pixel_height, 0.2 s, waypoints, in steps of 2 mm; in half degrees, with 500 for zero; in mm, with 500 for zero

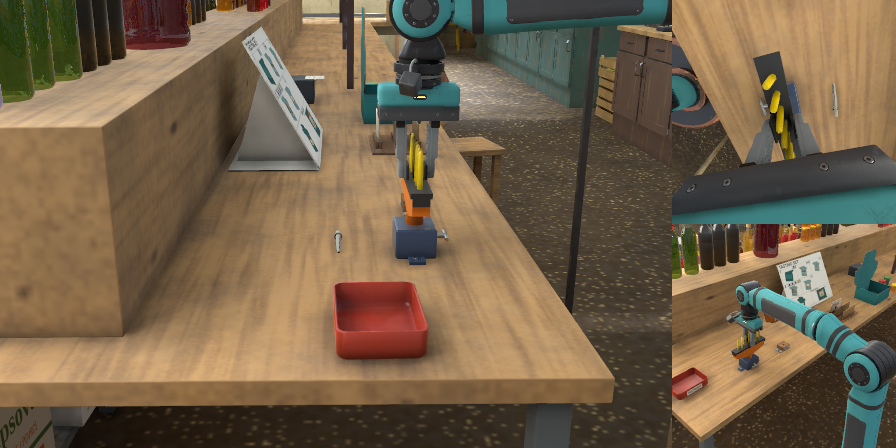R 113 273 1087, 0 100 0, -100 0 0, 29. Camera 1290, 0 31 95, 100 1 0

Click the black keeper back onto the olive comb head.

R415165510500500500490
